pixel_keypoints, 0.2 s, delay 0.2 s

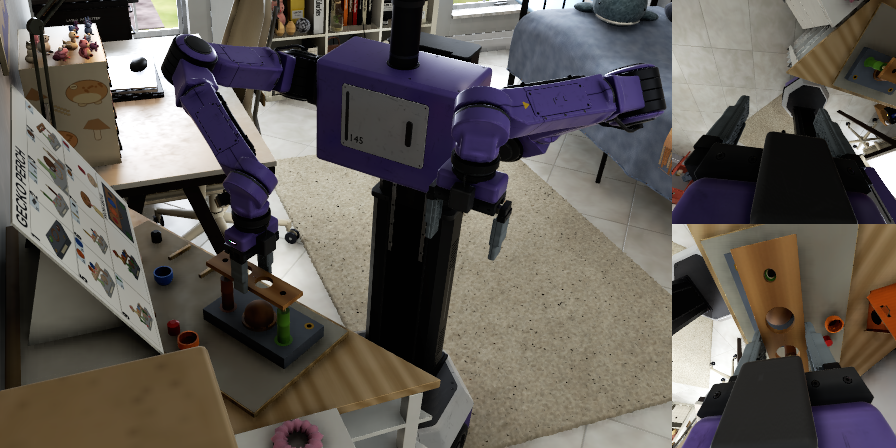R -158 100 1357, -5 82 57, -62 42 -66, 55. L 199 23 1118, -2 81 58, -86 -31 41, 94. Base. Camera 1006, 3 -83 -56

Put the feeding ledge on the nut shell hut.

R416516510429579507405604512 L635422500 B500500500
